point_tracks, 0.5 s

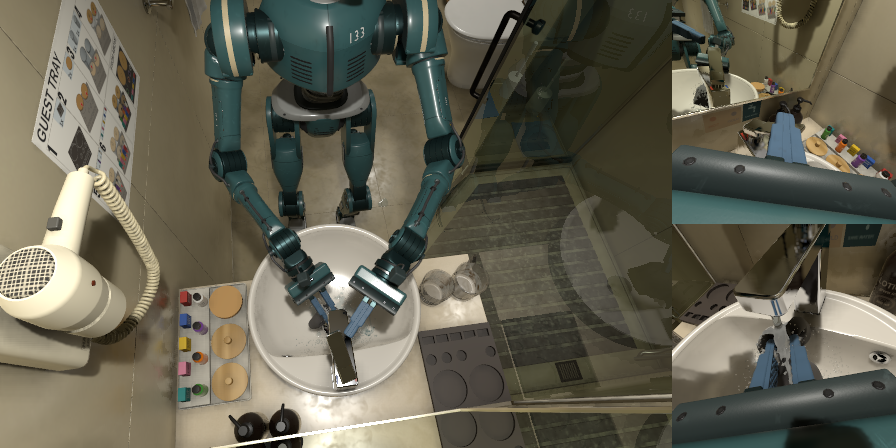R -14 223 981, 51 84 17, -80 54 -28, 15. L 29 213 800, -57 81 -17, -82 -53 21, 0. Base. Camera 1912, 3 -42 -91
0: (303.5, 273.8, 0.961)
1: (335.2, 309.7, 0.985)
2: (323.7, 318.4, 0.976)
10: (382.6, 279.7, 0.820)
11: (345.6, 326.7, 0.802)
12: (353.9, 332.6, 0.798)
base: (0.000, 0.000, 0.000)

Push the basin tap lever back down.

0: (303.3, 273.9, 0.960)
1: (334.0, 310.5, 0.984)
2: (324.9, 317.5, 0.976)
10: (372.7, 295.2, 0.813)
11: (335.2, 343.1, 0.794)
12: (343.5, 349.2, 0.790)
